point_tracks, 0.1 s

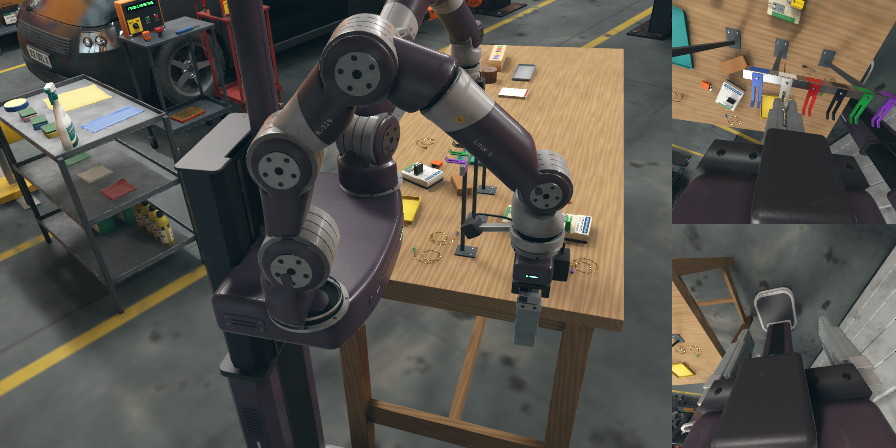R 280 130 876, 9 82 56, -31 56 -77, 94. L 327 -260 1518, 10 82 57, -36 56 -74, 7. Base. Camera 978, -9 -82 -56
0: (534.0, 246.1, 0.809)
1: (528.2, 286.6, 0.920)
2: (523.5, 339.1, 0.832)
10: (464.6, 75.6, 1.450)
11: (462.6, 123.1, 1.508)
12: (464.7, 118.4, 1.528)
base: (0.000, 0.000, 0.000)

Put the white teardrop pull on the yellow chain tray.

0: (533.4, 246.4, 0.808)
1: (527.7, 286.8, 0.920)
2: (522.9, 339.4, 0.832)
10: (455.7, 70.5, 1.451)
11: (454.1, 117.9, 1.509)
12: (456.2, 113.7, 1.528)
